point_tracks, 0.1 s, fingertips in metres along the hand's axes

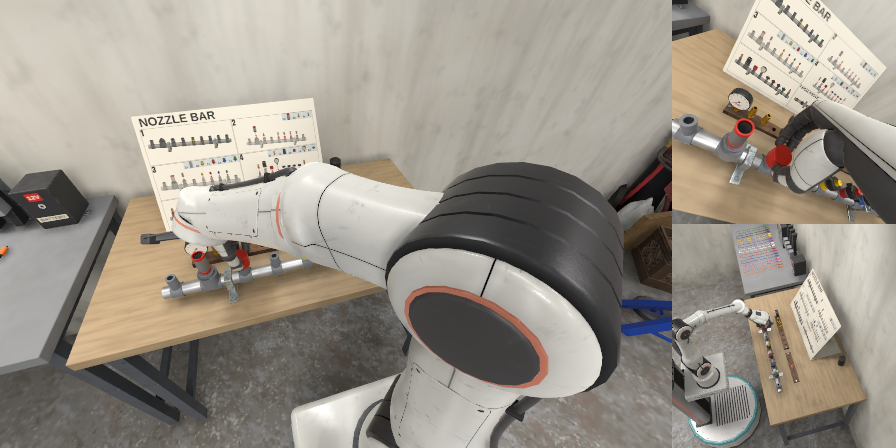R -249 83 711, -1 72 69, -14 -68 71, 33, tips 19 38 176, 34 92 178, 8 92 177, -15 61 79, -31 60 72. Base. Camera 680, 0 -72 -70
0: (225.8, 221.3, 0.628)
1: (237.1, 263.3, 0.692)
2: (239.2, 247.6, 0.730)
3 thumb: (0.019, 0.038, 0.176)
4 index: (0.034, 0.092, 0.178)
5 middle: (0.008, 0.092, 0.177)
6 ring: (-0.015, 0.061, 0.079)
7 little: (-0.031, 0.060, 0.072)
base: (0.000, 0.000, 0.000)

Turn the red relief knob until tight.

0: (224.6, 220.9, 0.628)
1: (233.9, 260.5, 0.697)
2: (241.0, 249.4, 0.724)
3 thumb: (0.024, 0.058, 0.171)
4 index: (0.032, 0.083, 0.175)
5 middle: (0.008, 0.085, 0.174)
7 little: (-0.030, 0.060, 0.072)
